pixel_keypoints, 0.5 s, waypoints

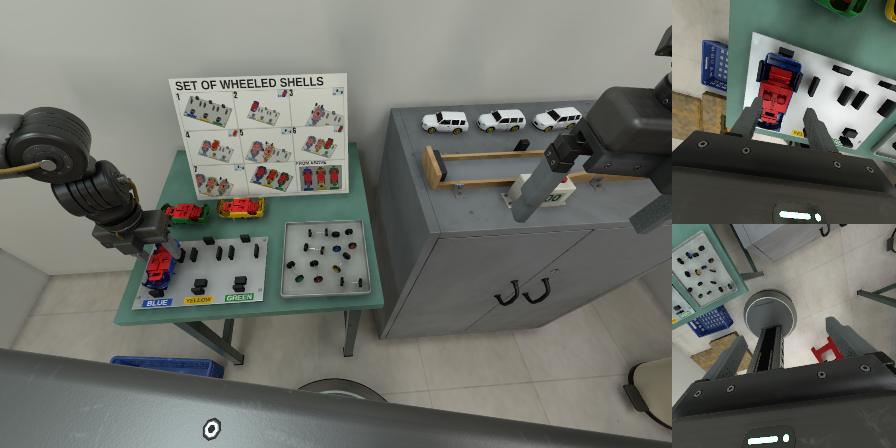R 254 -10 296, 0 58 81, 99 10 -7, 110. L -377 65 619, 0 58 82, 99 -10 7, 58. Camera 618, 0 -58 -81

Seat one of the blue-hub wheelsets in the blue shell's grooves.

R861325504 L370472514407510529373537493
